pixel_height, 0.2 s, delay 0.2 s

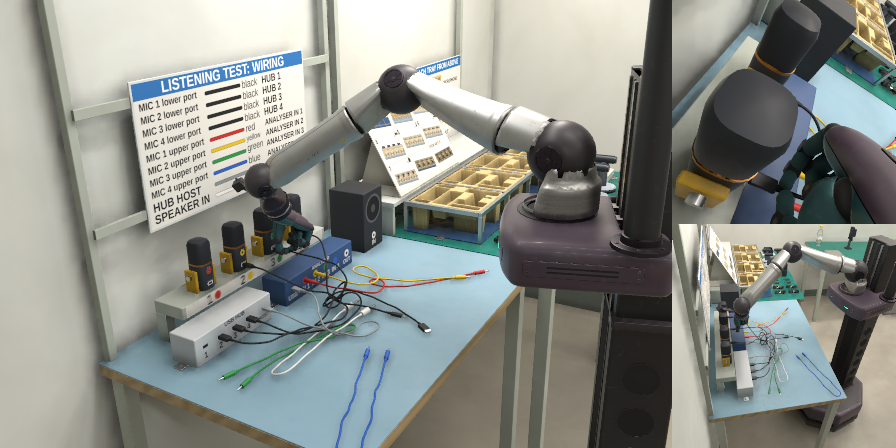R -141 629 1472, -12 99 -2, 64 9 76, 0, tips 17 38 105, 19 52 107, 7 45 63, -10 43 56, -22 42 51. Base. Camera 729, -2 35 94, 100 4 0

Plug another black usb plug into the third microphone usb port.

R286254101500493501500t503516490i503484489m500499500r500500500l501499501
